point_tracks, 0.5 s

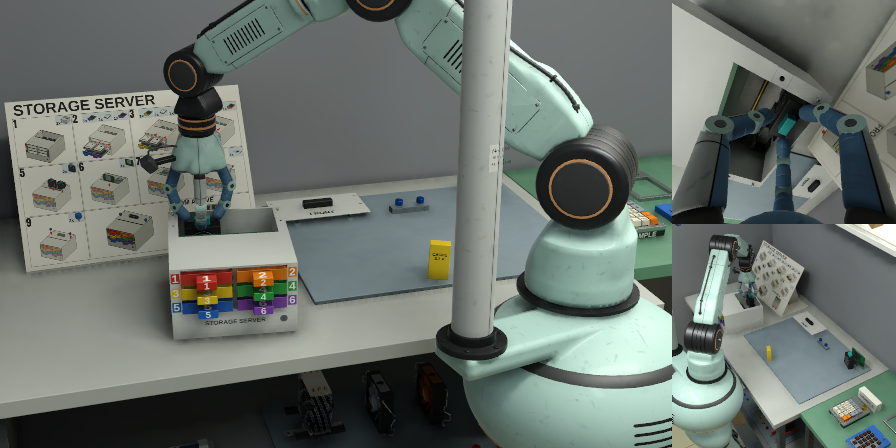R -225 -14 1509, -3 90 44, -16 -44 88, 39, tips 0 -23 146, 25 14 146, -27 15 146. Base. Camera 763, 2 -90 -43
0: (197.0, 147.7, 1.456)
1: (200.5, 222.7, 1.483)
2: (199.4, 207.4, 1.535)
3: (0.000, -0.023, 0.146)
4: (0.025, 0.014, 0.146)
5: (-0.027, 0.015, 0.146)
base: (0.000, 0.000, 0.000)

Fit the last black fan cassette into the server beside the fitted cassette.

0: (197.1, 137.9, 1.447)
1: (200.6, 212.9, 1.476)
2: (199.6, 199.0, 1.524)
3: (0.000, -0.026, 0.146)
4: (0.022, 0.012, 0.146)
5: (-0.023, 0.013, 0.147)
